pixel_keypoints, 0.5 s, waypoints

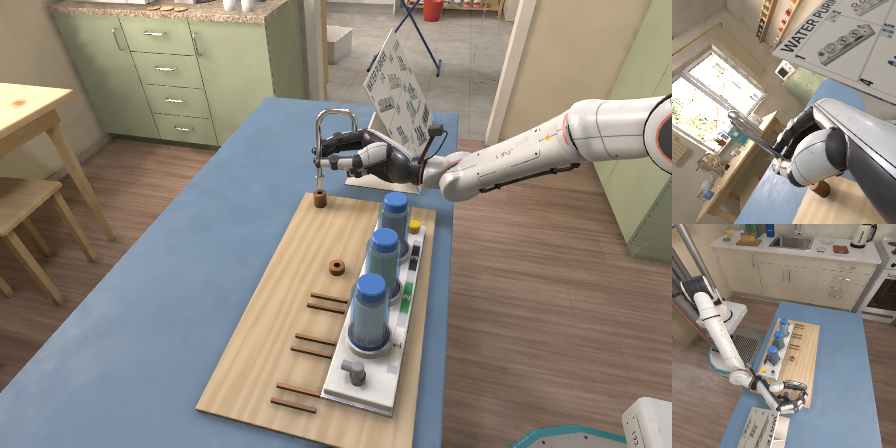R -28 -143 868, -97 21 -9, -21 -65 73, 6, tips 21 54 176, 33 82 178, 9 82 178, -15 60 80, -31 59 73. Base. Camera 606, -2 -75 -66

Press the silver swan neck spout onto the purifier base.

R569402435514424439512416434t502522491i498490496m499489495r500502499l501500500
